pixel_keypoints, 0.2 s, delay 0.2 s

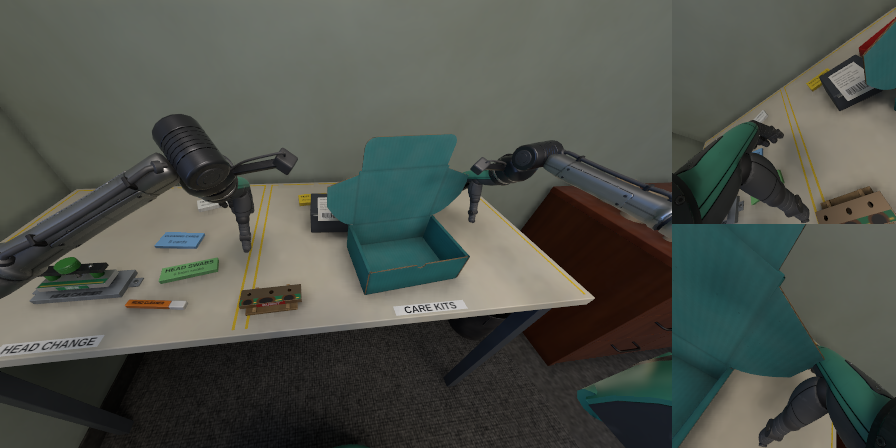R 352 -53 641, -4 76 65, -20 -64 74, 96, tips 15 -12 123, 21 106 124, 4 106 125, -13 107 122, -28 104 102. L -180 3 454, -4 77 64, 26 63 -73, 96, tips 15 12 123, 21 -106 124, 4 -106 125, -13 -107 122, -28 -104 102. Base. Head -15 32. Camera 1284, 4 -77 -64

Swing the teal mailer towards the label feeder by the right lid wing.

R640413499634490499609455499t500500500 L396420499 B505508506
